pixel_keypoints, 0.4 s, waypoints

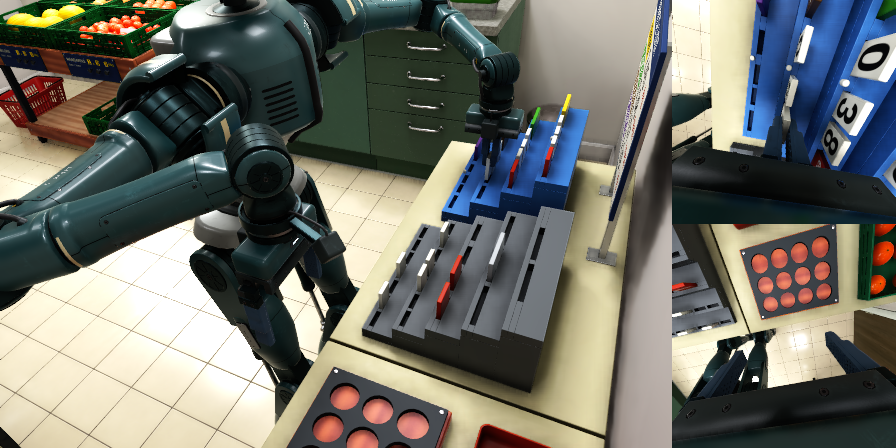R -58 97 642, 10 77 63, -45 60 -66, 110. L 344 -144 1129, 10 77 63, 89 22 -41, 7. Base. Camera 756, -10 -77 -63

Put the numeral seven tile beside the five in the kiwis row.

R439504500 L656344513654417513646414511 B500500500
